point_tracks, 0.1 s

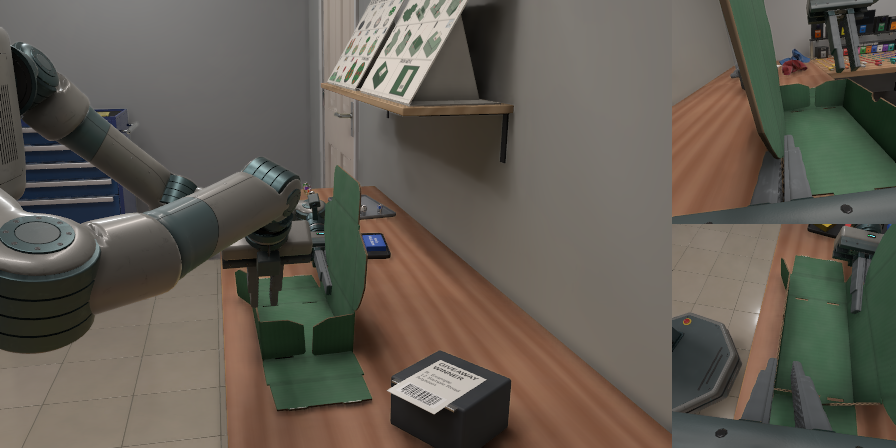R -118 120 1017, -11 64 76, 98 -6 19, 20. L -8 123 1222, 18 54 -82, -98 2 -20, 3. Base. Camera 1298, -1 -96 -27
0: (264.7, 251.9, 0.926)
1: (250.6, 297.1, 1.013)
2: (275.1, 295.0, 1.021)
10: (320.9, 250.6, 1.321)
11: (325.1, 285.8, 1.220)
12: (336.4, 285.3, 1.224)
base: (0.000, 0.000, 0.000)

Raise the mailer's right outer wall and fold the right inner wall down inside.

0: (261.6, 254.8, 0.919)
1: (248.7, 298.2, 1.010)
2: (273.4, 297.3, 1.015)
10: (320.8, 251.2, 1.321)
11: (325.5, 286.3, 1.220)
12: (335.9, 285.9, 1.224)
